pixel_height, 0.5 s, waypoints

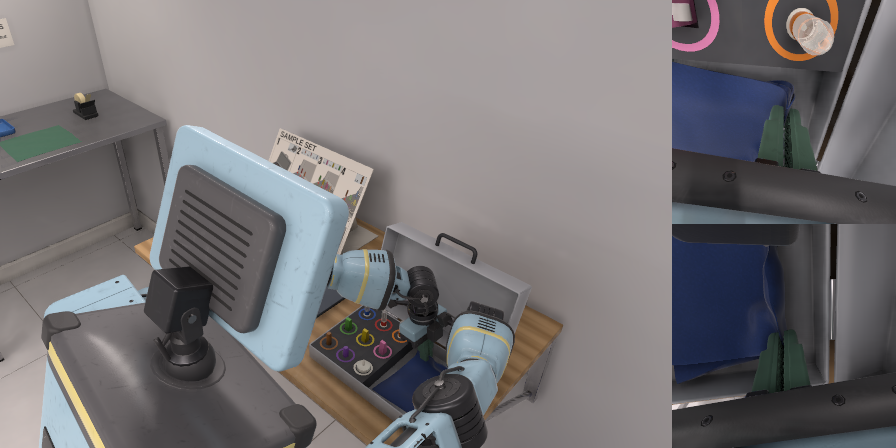R 292 983 834, -4 99 16, 59 -11 80, 3. L 220 983 904, 15 99 -3, 77 -10 63, 4. Base. Camera 1022, 0 56 83, 100 0 0

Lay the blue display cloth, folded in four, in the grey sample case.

R461376039500500500521 L425352039500500500520 B500500500
